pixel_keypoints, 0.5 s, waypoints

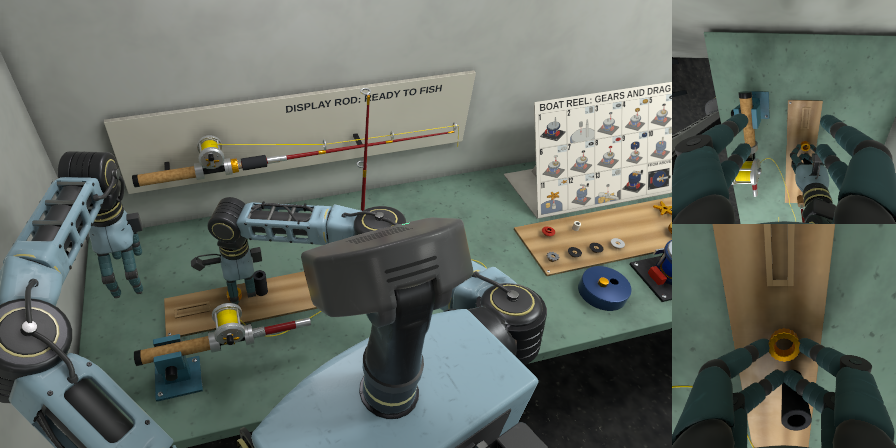R -209 149 1218, 0 72 70, -26 -68 69, 26, tips 18 -21 130, 19 22 131, -19 6 126, -19 -7 127. L -376 82 981, -1 72 70, -26 -67 69, 75, tips 18 46 131, 19 -45 131, -19 -46 131, -19 46 131. Base. Camera 995, 0 -72 -70

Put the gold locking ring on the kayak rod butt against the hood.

R434521431428591434425575427t500513496i500479493m500496498r500504498 L273494500291537502291598498t500500500i500499500m500499500r500500500 B500500500
